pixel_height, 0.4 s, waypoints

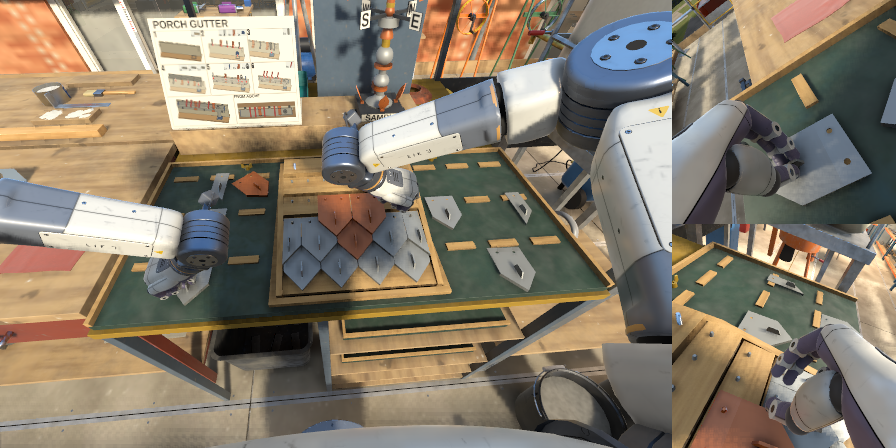R 128 429 446, 6 94 34, 100 -7 1, 20, tips 15 29 124, 24 65 125, 6 64 125, -10 41 63, -22 39 56. L -320 516 287, -6 99 14, 99 5 9, 0, tips 15 -39 125, 24 -55 126, 6 -54 126, -10 -40 66, -21 -39 60. Base. Camera 559, 0 76 65, 100 0 0

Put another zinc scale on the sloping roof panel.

R433191127486496500499t500500500i500500499m500500500r500499503l501500502 L184277051500500500501t502483492i498512496m499508495r500500495l501499495 B500500500
